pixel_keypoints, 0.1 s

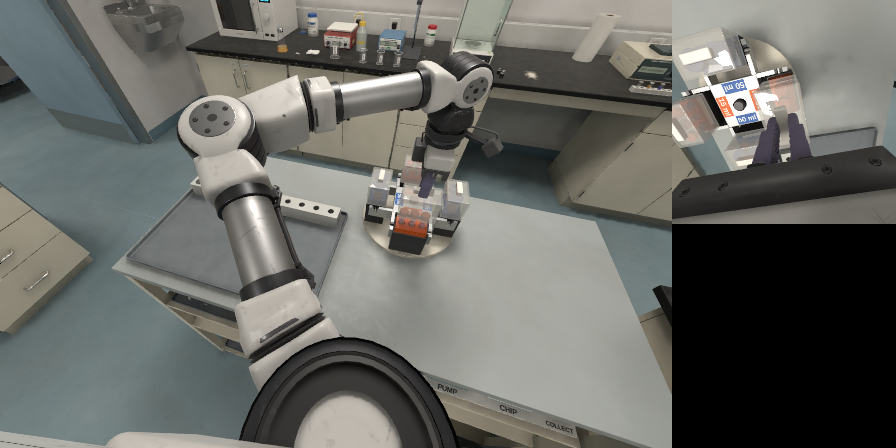R 195 -77 568, 0 64 77, -25 74 -62, 13. Base. Head 6 50. Camera 609, 0 -64 -77

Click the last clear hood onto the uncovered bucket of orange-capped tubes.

R601390535584453522584462537 B500500500
